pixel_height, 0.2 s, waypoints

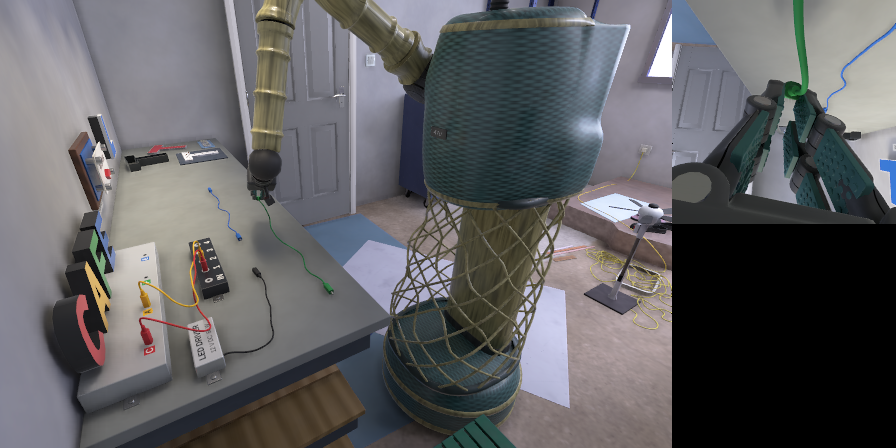R -262 397 1008, -31 61 73, -95 -16 -27, 12. Base. Camera 516, -1 46 89, 100 2 0

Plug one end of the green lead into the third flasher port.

R250184149476513502488 B500500500
